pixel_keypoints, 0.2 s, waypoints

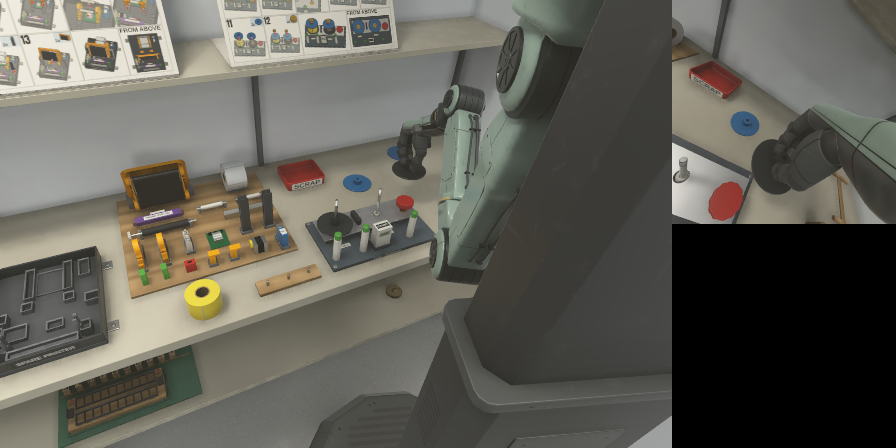R 203 -167 1123, -6 74 67, -34 -65 68, 15, tips 20 40 148, 31 73 150, 8 74 149, -13 51 67. Base. Camera 747, 6 -74 -67

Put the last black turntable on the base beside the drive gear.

R573347457567412464563406456t502517495i498491497m500493497r500499500 B500500500
